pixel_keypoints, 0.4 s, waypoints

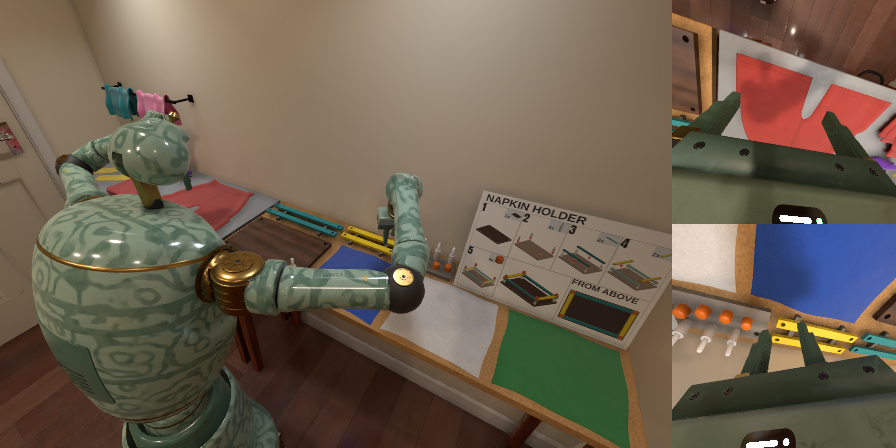R 176 48 932, 1 66 75, -100 -1 2, 36. L -573 -147 1090, 0 82 57, -88 -26 38, 110. Base. Camera 687, 0 -82 -57

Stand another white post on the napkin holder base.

R586482535592525519575517540 L330390500
